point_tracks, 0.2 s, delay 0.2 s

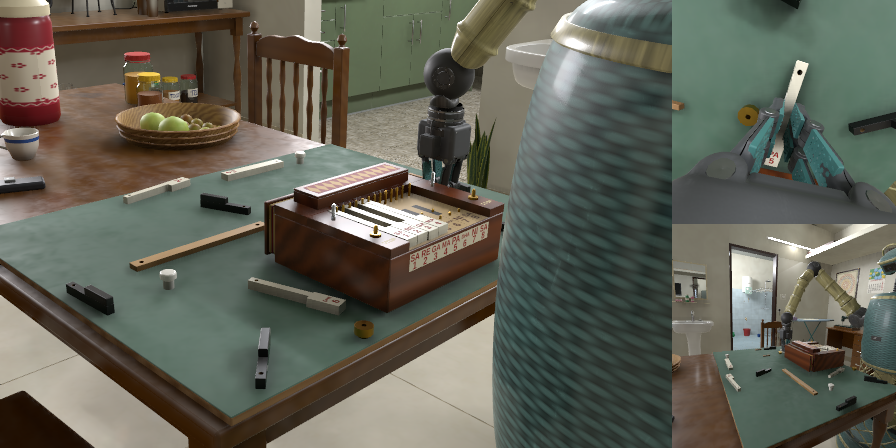R 187 -42 1407, -3 93 37, 70 28 -65, 12. Base. Camera 508, 3 -93 -36
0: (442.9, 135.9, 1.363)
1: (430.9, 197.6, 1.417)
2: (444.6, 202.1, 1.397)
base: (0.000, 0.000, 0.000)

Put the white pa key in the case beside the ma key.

0: (445.1, 111.7, 1.346)
1: (433.7, 175.4, 1.399)
2: (445.8, 179.1, 1.382)
